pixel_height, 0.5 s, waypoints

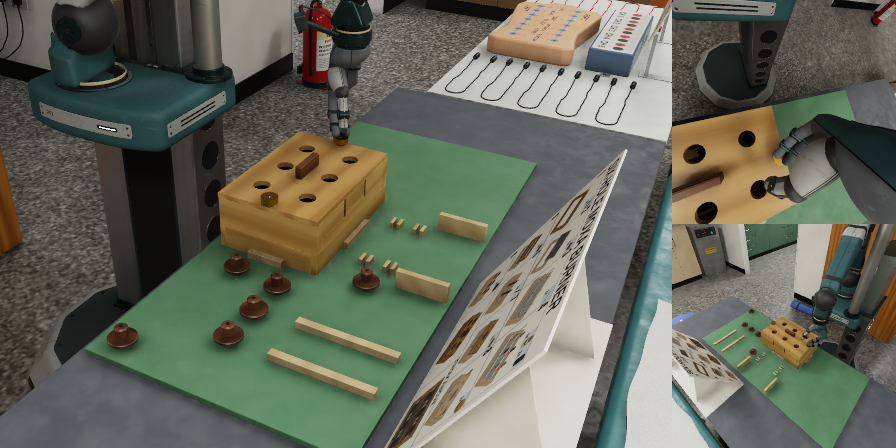R 25 523 1140, 6 80 -60, -8 60 79, 26, tips 15 25 124, 23 66 125, 6 66 124. Base. Camera 664, 2 53 85, 100 -3 0

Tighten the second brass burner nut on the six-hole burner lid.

R333128134500637500514t500500500i502514502m500513504 B500500500
